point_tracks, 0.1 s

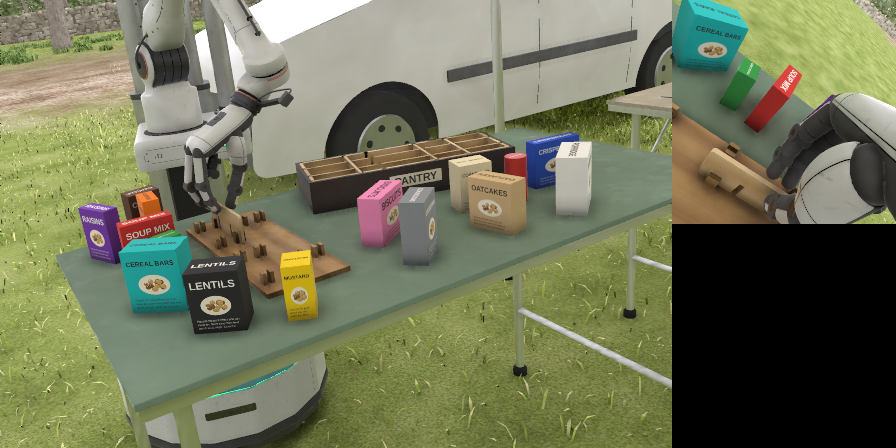R -232 -45 1396, 5 95 31, -86 20 -46, 14, tips 21 49 177, 34 84 178, 9 84 178, -14 58 94, -31 56 84. Base. Camera 491, -12 -93 -34
0: (214.4, 142.5, 1.359)
1: (228.4, 199.2, 1.404)
2: (212.9, 202.2, 1.388)
3: (0.021, 0.049, 0.177)
4: (0.034, 0.084, 0.178)
5: (0.009, 0.084, 0.178)
6: (-0.014, 0.058, 0.094)
7: (-0.031, 0.056, 0.084)
base: (0.000, 0.000, 0.000)

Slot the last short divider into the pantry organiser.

0: (215.6, 149.0, 1.363)
1: (229.5, 205.2, 1.408)
2: (214.2, 208.3, 1.392)
7: (-0.030, 0.056, 0.085)
